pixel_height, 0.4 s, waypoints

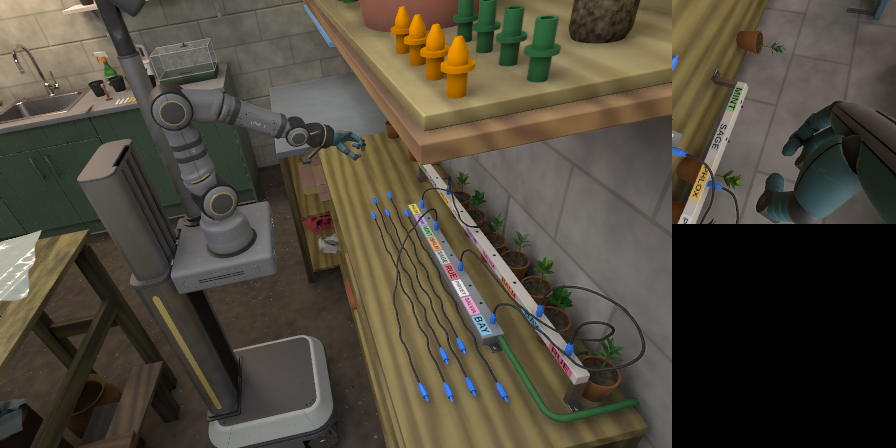R 7 561 1069, 74 62 -26, 40 -10 91, 11, tips 14 23 91, 14 56 91, 5 37 62. Base. Camera 814, -8 60 80, 99 13 0

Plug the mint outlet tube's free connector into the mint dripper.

R382181248503539515501t500500500i500500500m500500500 B500500500
